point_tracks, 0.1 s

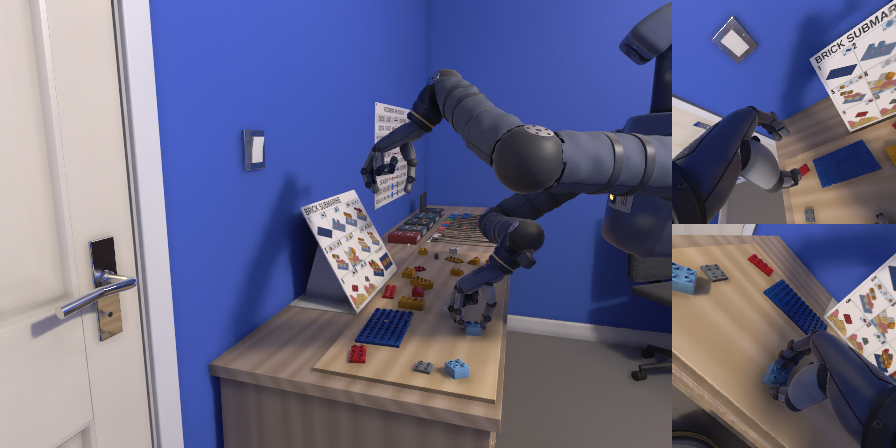R 301 218 1038, 1 98 19, -99 -2 16, 25, tips 16 26 124, 25 66 125, 6 66 125, -10 40 59, -21 40 54. L 116 -78 986, 1 98 18, 98 3 -21, 51, tips 15 -14 124, 24 -80 126, 7 -81 125, -9 -40 66, -22 -39 59. Base. Camera 440, -1 -98 -18
0: (473.6, 269.5, 1.016)
1: (481.9, 322.4, 1.034)
2: (460.8, 321.3, 1.042)
3: (0.016, 0.026, 0.124)
4: (0.025, 0.066, 0.125)
5: (0.006, 0.066, 0.125)
6: (-0.010, 0.040, 0.059)
7: (-0.021, 0.040, 0.054)
10: (390.9, 127.4, 0.964)
11: (407.5, 185.9, 0.979)
12: (373.4, 185.5, 0.994)
13: (0.015, -0.014, 0.124)
14: (0.024, -0.080, 0.126)
15: (0.007, -0.081, 0.125)
16: (-0.009, -0.040, 0.066)
17: (-0.022, -0.039, 0.059)
base: (0.000, 0.000, 0.000)

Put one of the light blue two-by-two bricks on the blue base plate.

0: (469.1, 261.6, 1.015)
1: (474.0, 314.5, 1.035)
2: (459.8, 313.7, 1.040)
3: (0.020, 0.064, 0.108)
4: (0.021, 0.045, 0.118)
5: (0.005, 0.047, 0.117)
6: (-0.010, 0.041, 0.057)
7: (-0.021, 0.041, 0.052)
10: (390.9, 127.4, 0.964)
11: (407.5, 185.9, 0.979)
12: (373.3, 185.6, 0.994)
15: (0.007, -0.080, 0.125)
17: (-0.021, -0.039, 0.059)
